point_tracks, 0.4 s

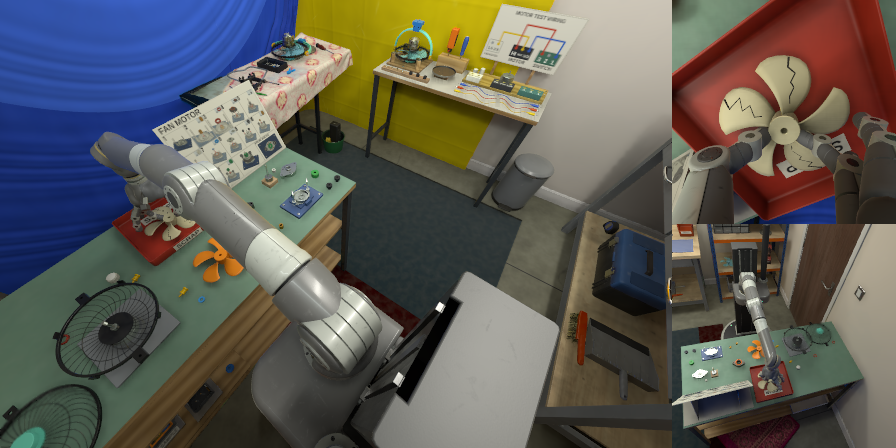R -609 -36 939, 0 59 81, -94 27 -20, 32, tips 0 -29 176, 30 98 175, 0 27 178, -30 97 175. Base. Camera 777, 0 -59 -81
0: (147.9, 190.1, 0.843)
1: (174.8, 211.2, 0.944)
2: (159.4, 214.9, 0.934)
3: (0.000, -0.029, 0.176)
4: (0.030, 0.098, 0.175)
5: (0.000, 0.027, 0.178)
6: (-0.030, 0.097, 0.175)
base: (0.000, 0.000, 0.000)

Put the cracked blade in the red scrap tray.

0: (147.8, 190.0, 0.842)
1: (175.4, 211.0, 0.945)
2: (158.6, 215.0, 0.933)
3: (0.000, -0.032, 0.176)
4: (0.030, 0.099, 0.175)
5: (0.000, 0.030, 0.178)
